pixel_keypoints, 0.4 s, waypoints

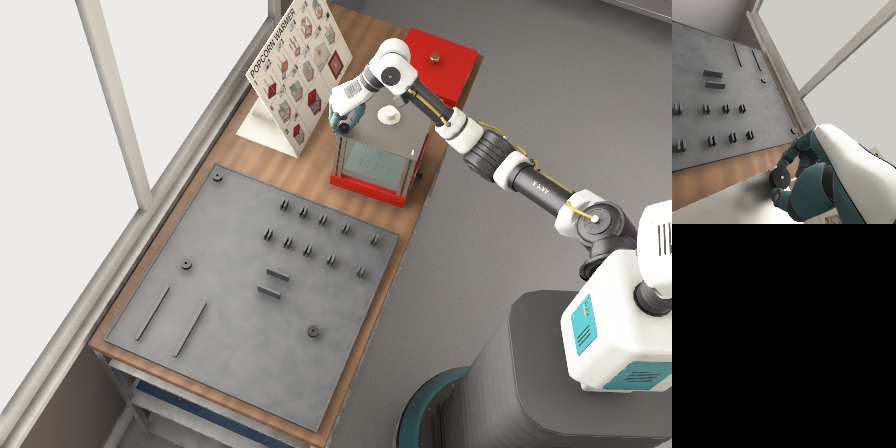R 21 -238 1718, -9 51 86, -93 26 -25, 10, tips 11 30 124, 18 65 125, 6 45 69, -10 41 62, -22 41 56. Base. Camera 1583, 8 -51 -86

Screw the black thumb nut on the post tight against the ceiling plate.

R512306500514353501501358499t506495500i495506500m500500499r500500500l500500500 B500500500
